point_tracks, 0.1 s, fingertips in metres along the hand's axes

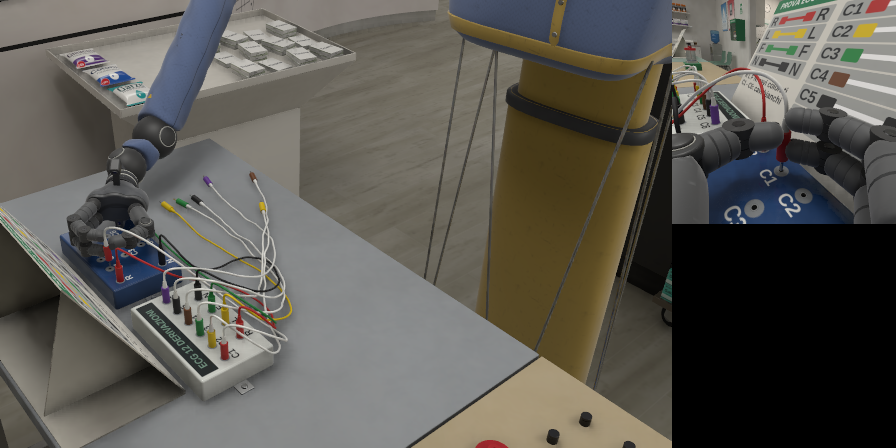R -388 37 1303, 10 56 -82, -99 3 -10, 1, tips 0 -12 159, 15 10 160, -15 13 161. Base. Camera 836, 3 -84 -54
0: (115.5, 206.1, 1.401)
1: (112.1, 244.6, 1.304)
2: (99.5, 245.0, 1.302)
3 thumb: (0.000, -0.012, 0.159)
4 index: (0.015, 0.010, 0.160)
5 middle: (-0.015, 0.013, 0.161)
base: (0.000, 0.000, 0.000)

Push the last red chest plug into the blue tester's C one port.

0: (115.5, 209.4, 1.401)
1: (111.8, 248.3, 1.303)
2: (99.4, 248.6, 1.301)
3 thumb: (0.000, 0.005, 0.147)
4 index: (0.015, -0.004, 0.152)
5 middle: (-0.015, -0.004, 0.152)
